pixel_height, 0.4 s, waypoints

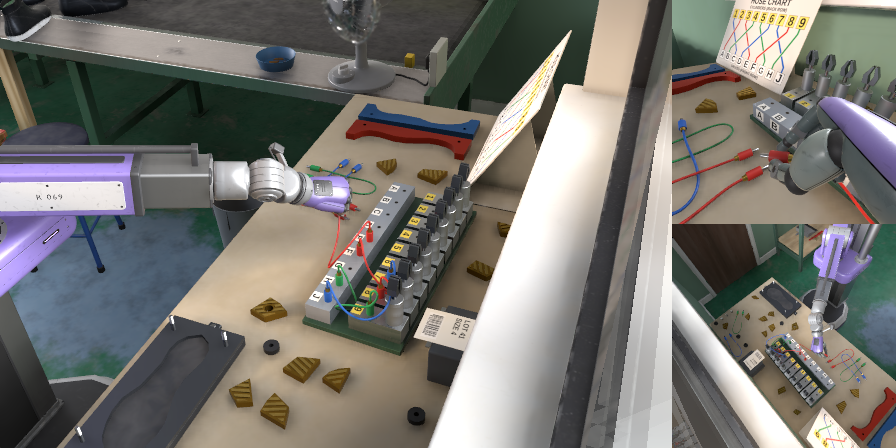R -36 883 1229, 9 82 56, 99 -12 1, 0, tips 15 35 122, 16 60 122, 7 32 76, -8 29 69, -17 30 60. Base. Camera 962, -3 61 79, 100 4 0

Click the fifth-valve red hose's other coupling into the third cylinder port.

R337196089493498499500t502507498i501494499m500499497r500500496l501501499 B500500500
